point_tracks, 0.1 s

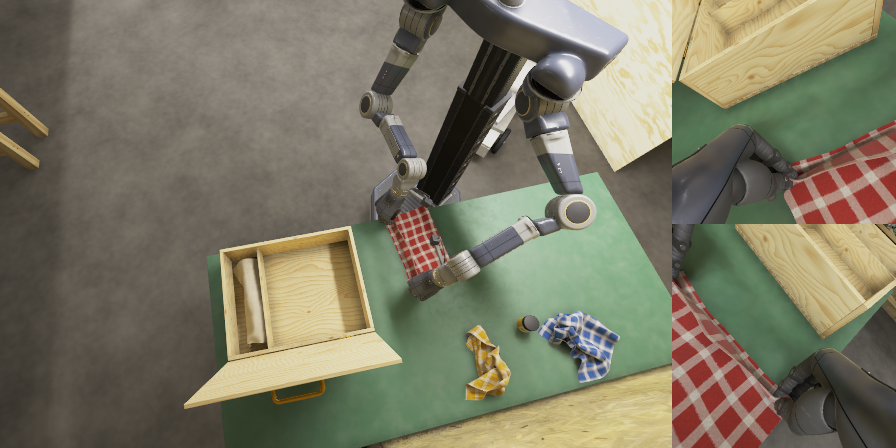R 201 -19 1285, 25 33 91, -79 61 -1, 0, tips 16 48 121, 21 57 126, 3 54 124, -12 47 120, -28 52 109. L 273 194 1194, 17 20 97, 89 -45 -6, 0, tips 13 -48 124, 22 -52 126, 4 -53 127, -12 -43 120, -28 -49 109. Base. Camera 2060, 0 -39 -92
0: (387.7, 205.0, 1.175)
1: (393.7, 215.9, 1.285)
2: (389.3, 219.4, 1.285)
3: (0.016, 0.048, 0.121)
4: (0.021, 0.057, 0.126)
5: (0.003, 0.054, 0.124)
6: (-0.012, 0.047, 0.120)
7: (-0.028, 0.052, 0.109)
10: (420.0, 279.9, 1.079)
11: (420.5, 280.3, 1.194)
12: (415.0, 283.0, 1.195)
13: (0.013, -0.048, 0.124)
14: (0.022, -0.052, 0.126)
15: (0.004, -0.053, 0.127)
16: (-0.012, -0.043, 0.120)
17: (-0.028, -0.049, 0.109)
base: (0.000, 0.000, 0.000)

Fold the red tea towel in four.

0: (387.4, 205.2, 1.176)
1: (393.7, 215.8, 1.286)
2: (389.3, 219.2, 1.286)
3: (0.019, 0.073, 0.107)
4: (0.020, 0.038, 0.117)
5: (0.004, 0.047, 0.120)
10: (419.3, 280.1, 1.079)
11: (420.6, 280.4, 1.193)
12: (415.1, 283.1, 1.195)
13: (0.020, -0.082, 0.105)
14: (0.018, -0.028, 0.115)
15: (0.005, -0.040, 0.120)
17: (-0.028, -0.050, 0.109)
